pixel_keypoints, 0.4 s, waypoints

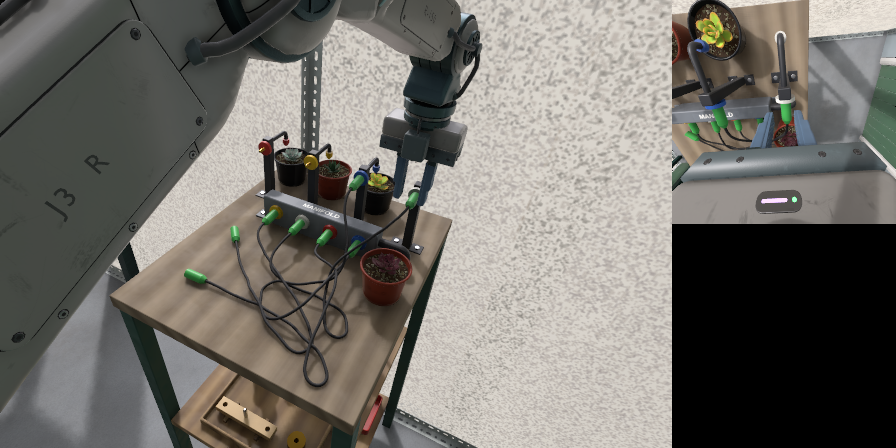R 118 -49 639, -7 80 60, 89 32 -32, 29. Camera 477, 6 -79 -61

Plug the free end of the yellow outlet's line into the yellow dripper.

R481316498464425487494429510
